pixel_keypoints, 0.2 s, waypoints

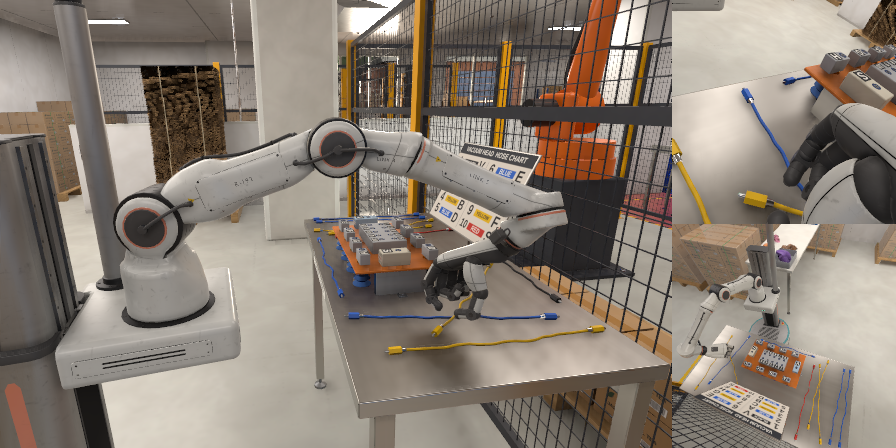R 249 202 889, -17 98 12, -64 -20 75, 16, tips 24 40 155, 24 94 157, 9 62 105, -14 57 93, -30 56 85. Base. Camera 1368, -1 -96 -28

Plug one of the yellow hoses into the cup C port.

R615571504610652506599644500t500499500i500500500m500500500r500500499l500500500 B500500500
